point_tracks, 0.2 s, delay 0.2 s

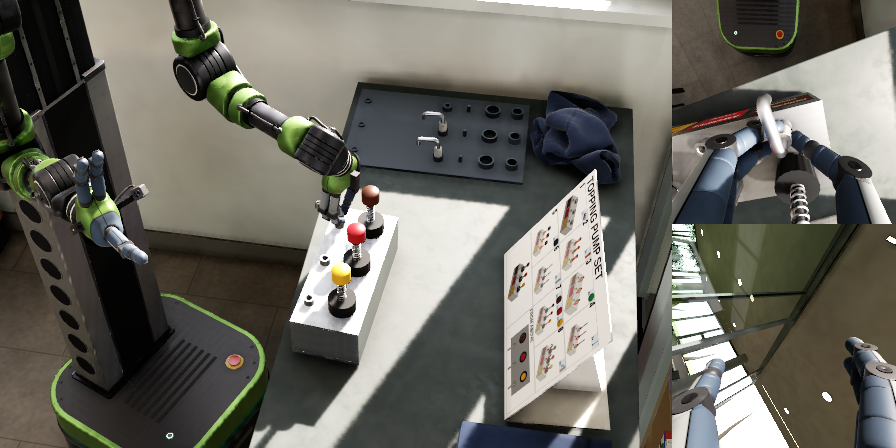R -302 -20 1322, 41 -9 -91, -44 -89 -11, 126, tips 0 -75 146, 12 74 147, -12 74 147. L 8 -21 2008, -1 70 71, 59 -57 58, 6, tips 0 14 143, 12 -9 144, -12 -10 144. Base. Camera 1551, -3 -70 -71
0: (96.8, 217.0, 1.430)
1: (138.3, 256.2, 1.330)
2: (88.4, 160.5, 1.313)
3: (0.000, -0.075, 0.146)
4: (0.012, 0.074, 0.147)
5: (-0.012, 0.074, 0.147)
10: (339.7, 169.9, 1.922)
11: (342.4, 209.5, 2.015)
12: (335.1, 216.5, 2.000)
13: (0.000, 0.014, 0.143)
14: (0.012, -0.009, 0.144)
15: (-0.012, -0.010, 0.144)
base: (0.000, 0.000, 0.000)

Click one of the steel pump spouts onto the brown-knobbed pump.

0: (100.0, 218.7, 1.429)
1: (142.0, 258.3, 1.329)
2: (92.3, 162.5, 1.312)
10: (339.8, 167.9, 1.917)
11: (342.7, 206.6, 2.012)
12: (333.9, 215.0, 1.994)
13: (0.000, 0.017, 0.143)
14: (0.012, -0.012, 0.144)
15: (-0.012, -0.013, 0.144)
